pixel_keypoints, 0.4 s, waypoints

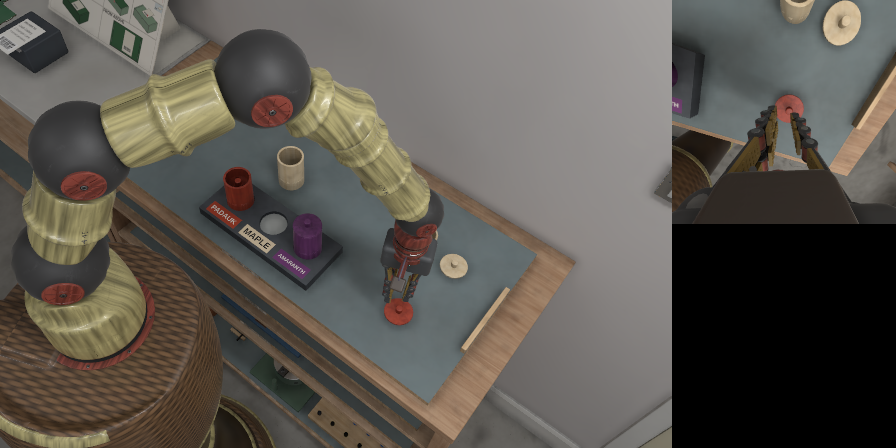R 125 134 1279, -4 56 83, 96 25 -13, 20. Base. Camera 1232, 3 -56 -83

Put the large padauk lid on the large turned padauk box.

R572564506555605506575612506 B500499500
